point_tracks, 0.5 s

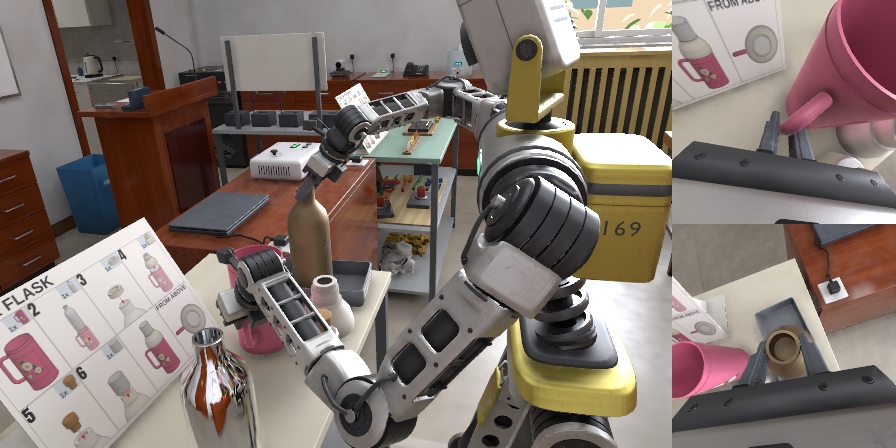R -71 -73 1178, -50 66 56, 41 -39 82, 41. L -177 186 975, -28 53 80, 85 -26 46, 14. Base. Camera 1441, -6 -91 -40
0: (330.2, 153.6, 1.110)
1: (298.4, 196.1, 1.153)
2: (310.6, 187.2, 1.203)
10: (252.0, 293.2, 0.879)
11: (250.9, 316.4, 0.983)
12: (234.7, 322.5, 0.967)
base: (0.000, 0.000, 0.000)

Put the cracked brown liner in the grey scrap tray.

0: (330.5, 154.3, 1.110)
1: (296.4, 198.2, 1.144)
2: (312.8, 186.2, 1.212)
10: (252.2, 293.1, 0.879)
11: (247.8, 317.5, 0.979)
12: (237.9, 321.2, 0.970)
